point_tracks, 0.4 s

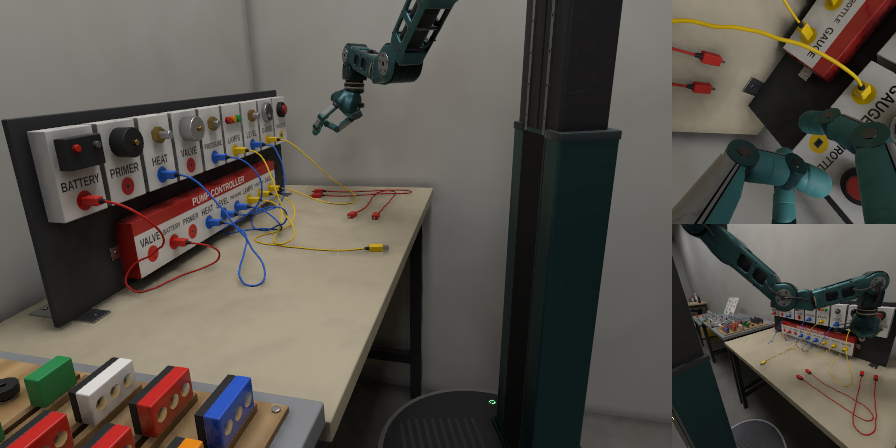R -46 -275 1430, -67 69 29, -74 -66 -13, 33, tips 0 27 114, 20 12 152, -21 12 153. Base. Camera 372, -5 -95 -30
0: (346.7, 101.5, 1.396)
1: (326.4, 137.8, 1.434)
2: (313.3, 125.7, 1.427)
3: (0.000, 0.027, 0.114)
4: (0.020, 0.012, 0.152)
5: (-0.021, 0.012, 0.153)
base: (0.000, 0.000, 0.000)

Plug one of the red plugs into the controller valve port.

0: (343.4, 98.9, 1.418)
1: (323.6, 134.9, 1.455)
2: (310.6, 123.0, 1.448)
3: (0.000, 0.027, 0.113)
4: (0.021, 0.012, 0.152)
